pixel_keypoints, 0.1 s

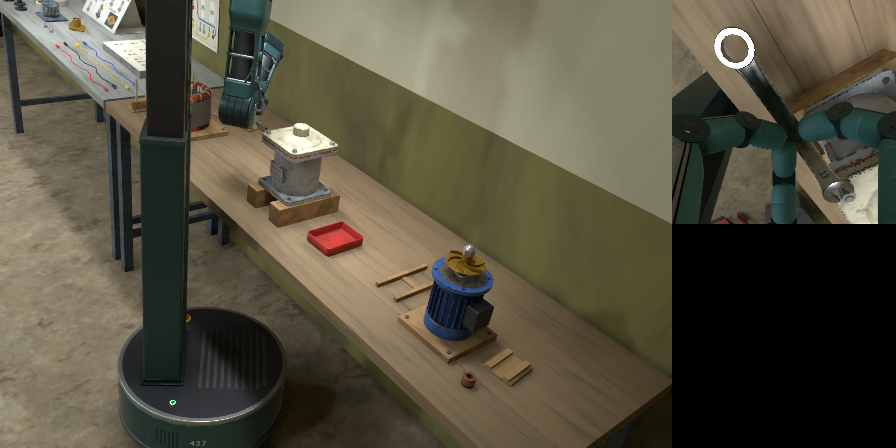R -263 -305 1939, -8 83 55, 92 27 -29, 8, tips 0 -8 136, 18 10 137, -7 4 136. Base. Camera 986, 13 -85 -51

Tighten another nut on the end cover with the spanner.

R411285500408343499413345500t500502498i495497497m504498497 B500500500
